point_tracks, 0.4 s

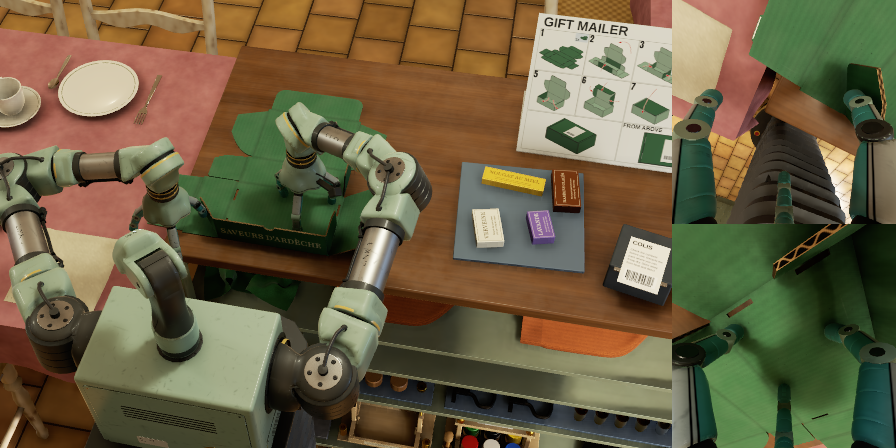R -66 -37 1980, 1 62 79, -95 25 -18, 100, tips 0 -58 147, 51 29 147, -50 29 147. L -328 23 1900, -3 57 82, 69 -58 42, 142, tips 0 80 148, 71 -41 147, -71 -41 147. Base. Camera 1555, -3 -61 -79
0: (301.3, 167.2, 1.886)
1: (331.0, 198.0, 1.991)
2: (275.9, 212.3, 1.969)
3: (0.000, -0.058, 0.147)
4: (0.051, 0.029, 0.147)
5: (-0.050, 0.029, 0.147)
10: (164.2, 199.1, 1.801)
11: (201.8, 211.0, 1.934)
12: (139.8, 258.4, 1.865)
13: (0.000, 0.080, 0.148)
14: (0.071, -0.041, 0.147)
15: (-0.071, -0.041, 0.147)
base: (0.000, 0.000, 0.000)

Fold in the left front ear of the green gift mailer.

0: (300.2, 176.1, 1.906)
1: (329.8, 206.2, 2.011)
2: (276.4, 220.5, 1.990)
3: (0.000, -0.054, 0.147)
4: (0.041, 0.036, 0.148)
5: (-0.055, 0.031, 0.147)
10: (173.8, 183.2, 1.819)
11: (215.7, 207.8, 1.940)
12: (140.1, 233.6, 1.891)
13: (0.000, 0.084, 0.146)
14: (0.071, -0.040, 0.147)
